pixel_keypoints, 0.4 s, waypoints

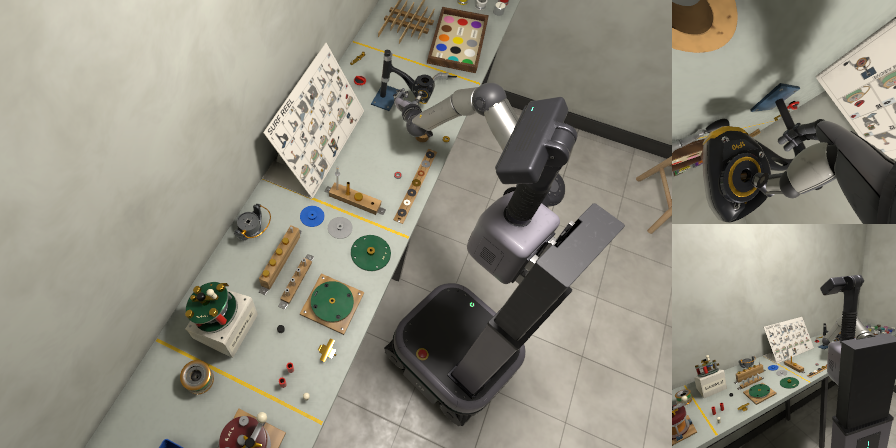R 261 -455 1869, 43 -78 45, -82 -13 56, 49, tips 20 10 105, 20 72 105, 6 72 105, -8 34 55. Base. Camera 1515, 0 -50 -87

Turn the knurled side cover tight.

R568351513591315511570316514t489498499i500500500m500500500r500500500 B500500500
